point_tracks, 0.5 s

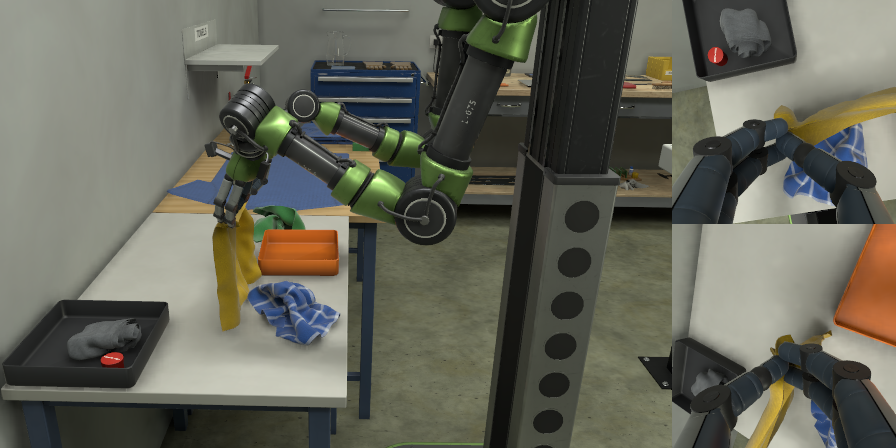R -216 -80 1424, -35 87 34, 86 16 49, 0, tips 0 -5 145, 12 4 146, -12 5 147. L -207 -13 1192, -35 87 35, 30 -25 92, 0, tips 0 2 143, 12 -6 146, -12 -3 146. Base. Camera 686, 1 -93 -37
0: (257.6, 140.8, 1.383)
1: (237.4, 187.7, 1.419)
2: (245.5, 189.3, 1.429)
3: (0.000, -0.005, 0.145)
4: (0.012, 0.004, 0.146)
5: (-0.012, 0.005, 0.147)
10: (246.5, 160.3, 1.150)
11: (230.0, 215.2, 1.201)
12: (225.2, 217.7, 1.183)
13: (0.000, 0.002, 0.143)
14: (0.012, -0.006, 0.146)
15: (-0.012, -0.003, 0.146)
base: (0.000, 0.000, 0.000)

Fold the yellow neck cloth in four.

0: (251.3, 146.6, 1.402)
1: (231.8, 192.8, 1.439)
2: (240.0, 194.4, 1.448)
3: (0.000, 0.014, 0.134)
4: (0.012, -0.012, 0.138)
5: (-0.012, -0.012, 0.138)
10: (238.8, 163.3, 1.165)
11: (224.0, 217.8, 1.216)
12: (219.0, 220.2, 1.198)
13: (0.000, -0.014, 0.134)
14: (0.012, 0.009, 0.139)
15: (-0.012, 0.013, 0.138)
